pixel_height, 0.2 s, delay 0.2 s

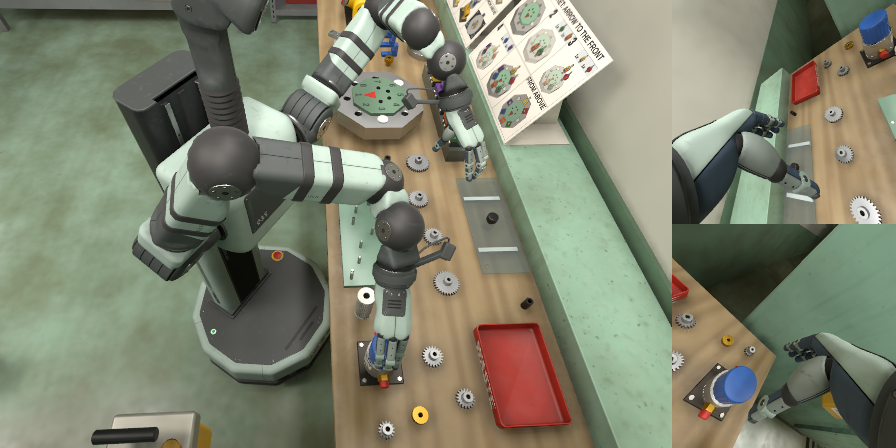R 116 643 215, 0 100 0, -6 0 -100, 81, tips 13 -10 103, 18 89 104, 3 90 105, -11 90 102. L 267 601 569, 0 100 -2, -61 1 79, 81, tips 13 10 103, 18 -89 104, 3 -89 105, -11 -90 102. Base. Camera 845, 3 83 56, 100 -4 0

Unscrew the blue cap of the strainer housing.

R389340160500500500497t500505501i500495501m500495500r500495500 L453161244500500500500 B500500500
